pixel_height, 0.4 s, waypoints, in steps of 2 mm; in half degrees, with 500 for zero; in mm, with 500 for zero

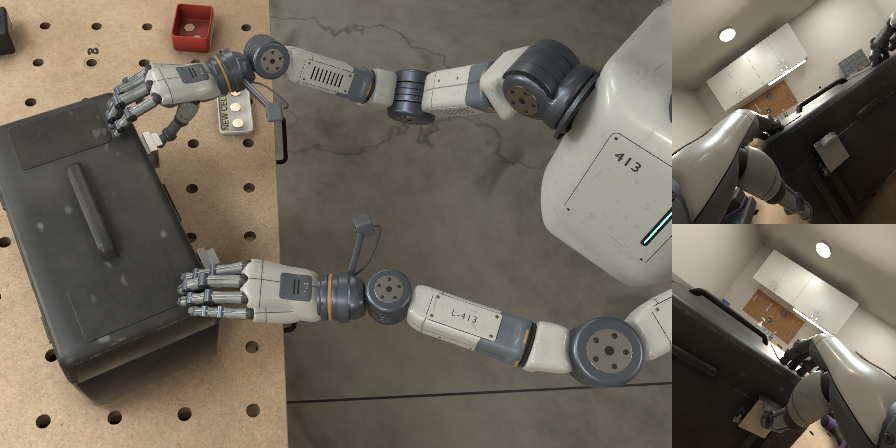R -220 845 661, -64 70 -33, -62 -72 -32, 67, tips 15 2 125, 21 84 125, 4 85 125, -12 81 122, -28 82 109. L -76 860 412, -71 70 8, 71 71 5, 96, tips 15 12 123, 21 -103 125, 4 -106 125, -12 -106 122, -28 -104 102. Camera 1908, 7 85 52, 100 -9 0

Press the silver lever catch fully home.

R138135529500500500485t501523499i500490499m500494500r500497500l500501500 L222297519500498497492t500500500i499512503m501512502r501502501
